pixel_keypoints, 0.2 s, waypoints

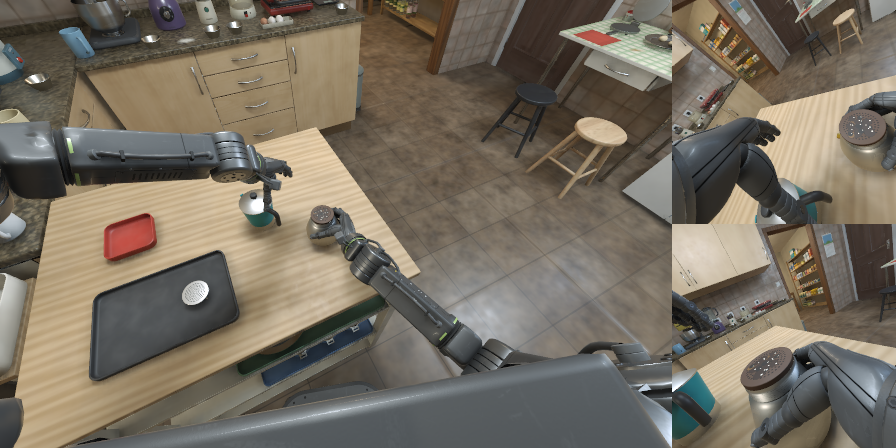R -38 -4 717, -83 -6 56, 40 -75 52, 77, tips 14 -10 103, 18 77 106, 5 83 106, -9 85 103, -22 81 89. L -139 -80 644, 0 58 81, -33 77 -55, 81, tips 12 20 98, 18 -97 100, 3 -97 101, -11 -98 98, -24 -93 82. Base. Camera 621, 0 -58 -81

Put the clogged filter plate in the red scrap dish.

R524501504478515509491481499t496534503i498475498m499486499r501493501l500498501 L463398486459480488477435488t500496502i500506503m500505503r500505503l500504503 B500500500
